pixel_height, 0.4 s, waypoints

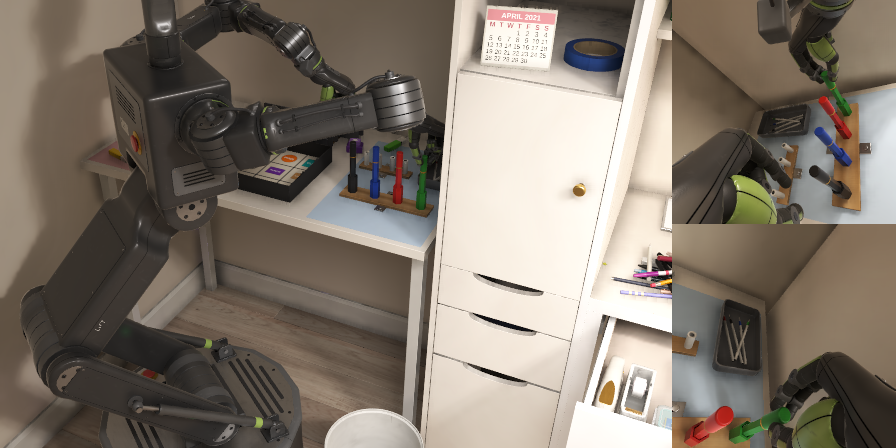R 199 866 1593, -1 100 0, 81 1 59, 7, tips 14 36 123, 23 59 125, 6 58 124, -9 40 62, -21 39 56. L 4 813 1693, 0 100 -1, -99 0 -17, 8, tips 15 -30 125, 15 -64 126, 6 -43 74, -10 -40 66, -22 -40 59. Base. Camera 1006, 0 55 84, 100 0 0

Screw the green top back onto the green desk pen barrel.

R424158140499605500493t502515494i499490497m500494497r500500497l500500498 L338119193500499500501t500500500i500500500m500500500r500500500l500500500 B499500500
